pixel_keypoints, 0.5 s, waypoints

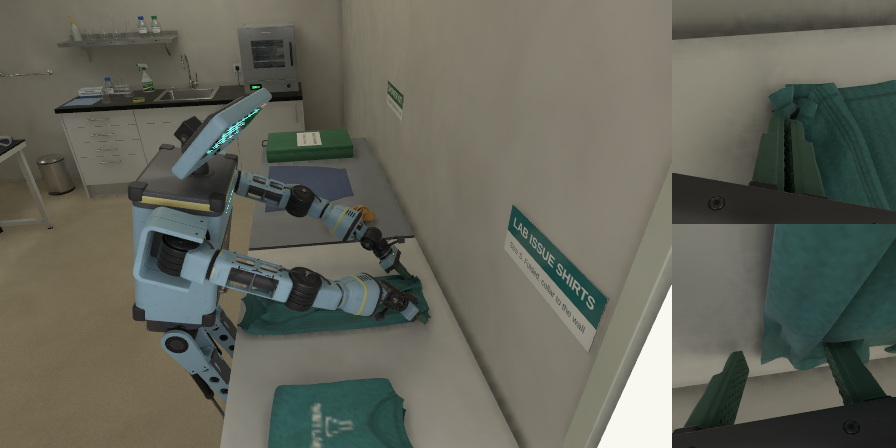R 285 312 1483, 61 44 66, -47 -47 75, 62. L 278 203 1668, 69 71 17, -29 48 -83, 3. Base. Camera 1042, -3 -87 -50

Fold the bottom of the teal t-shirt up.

R563617502588645502573623502 L549544500569578503570574497 B500500500
